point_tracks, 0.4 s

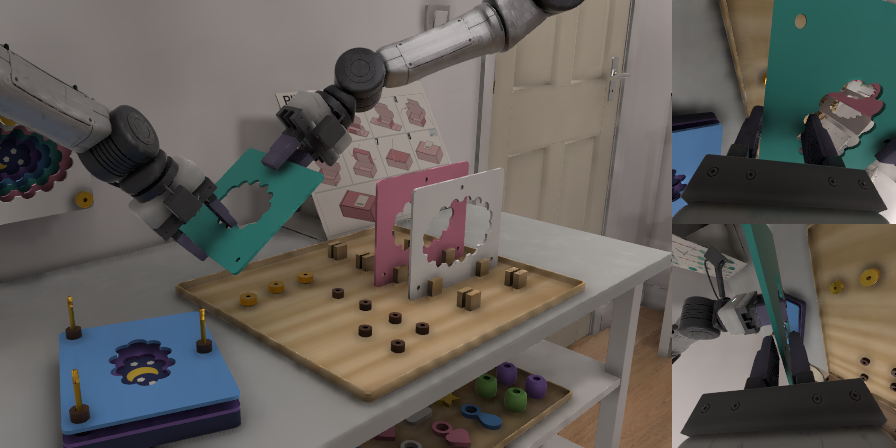R -78 -80 927, -65 74 -20, 54 63 56, 17. L -170 13 898, 54 63 56, 65 -73 21, 48. Base. Camera 400, 0 -96 -29
0: (334.3, 105.4, 0.951)
1: (271.1, 156.4, 0.917)
2: (286.5, 174.3, 0.937)
10: (147.5, 172.8, 0.831)
11: (226.3, 214.2, 0.905)
12: (191.7, 251.3, 0.891)
base: (0.000, 0.000, 0.000)

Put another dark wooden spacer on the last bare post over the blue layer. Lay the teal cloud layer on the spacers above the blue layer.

0: (356.4, 82.1, 0.965)
1: (295.6, 130.8, 0.922)
2: (315.7, 155.4, 0.956)
10: (142.5, 165.6, 0.815)
11: (216.4, 218.8, 0.885)
12: (183.2, 248.2, 0.871)
